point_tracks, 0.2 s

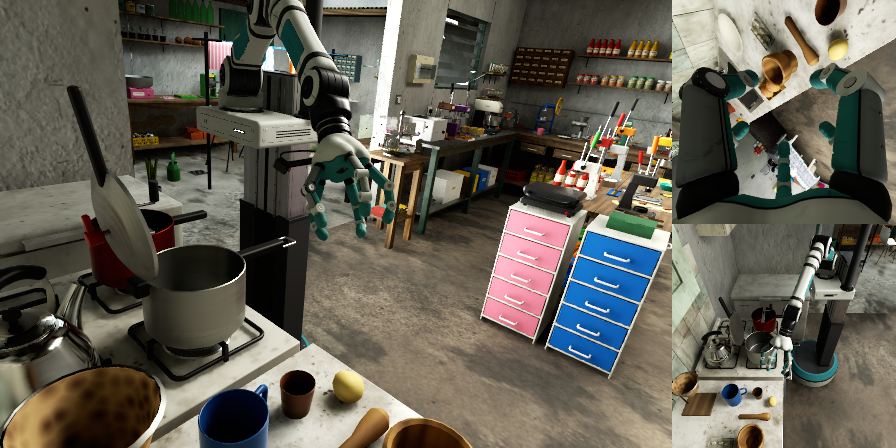R 24 -5 656, 17 94 -30, 80 5 60, 100, tips 0 -58 147, 55 -18 147, 34 47 147, -34 47 147, -55 -18 147. Camera 552, 9 -92 -37
0: (337.3, 154.5, 0.693)
1: (319.7, 218.2, 0.621)
2: (377.3, 222.0, 0.692)
3: (0.000, -0.058, 0.147)
4: (0.055, -0.018, 0.147)
5: (0.034, 0.047, 0.147)
6: (-0.034, 0.047, 0.147)
7: (-0.055, -0.018, 0.147)

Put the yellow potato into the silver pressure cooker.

0: (337.3, 158.3, 0.694)
1: (320.5, 221.9, 0.620)
2: (377.0, 225.8, 0.694)
4: (0.056, -0.018, 0.147)
7: (-0.056, -0.018, 0.147)
